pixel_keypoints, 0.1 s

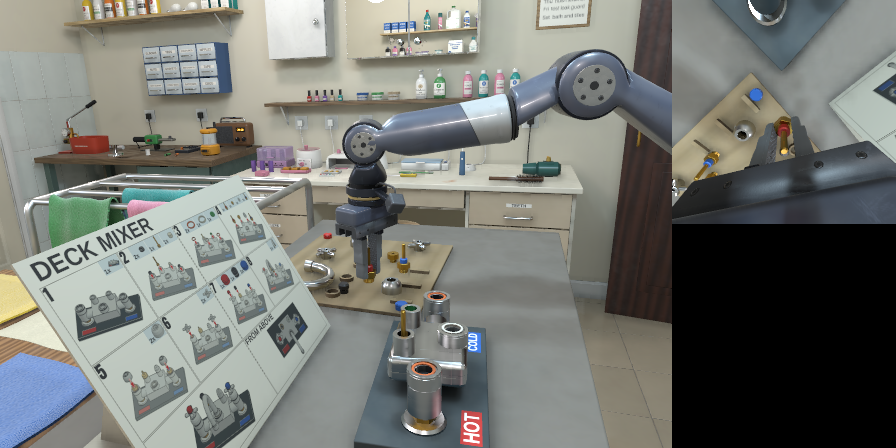R 57 79 888, 4 96 29, -70 23 -68, 23. Base. Camera 416, -4 -96 -28

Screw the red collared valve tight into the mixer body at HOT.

R536451426540554422534560436 B500500500
